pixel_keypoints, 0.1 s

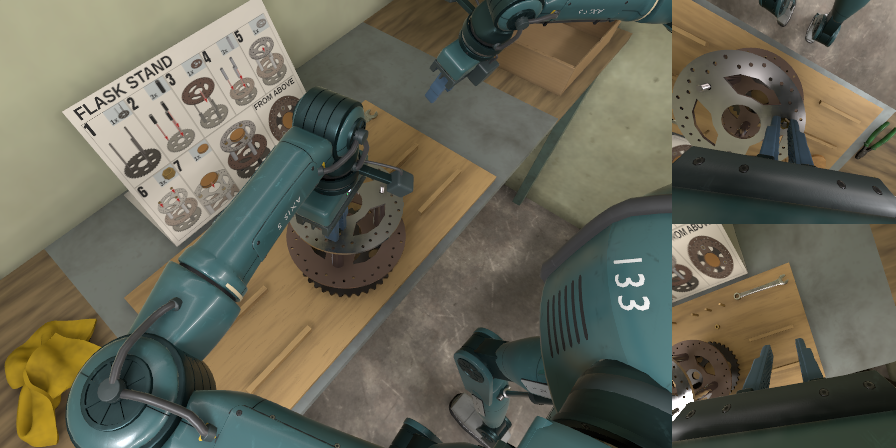R 184 -237 743, -22 26 94, 74 -58 34, 32. L -1 5 619, 3 53 85, -48 75 -45, 12. Base. Camera 724, -3 -53 -85

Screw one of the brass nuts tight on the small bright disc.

R639230500 L495426501493509507504499493 B500500500
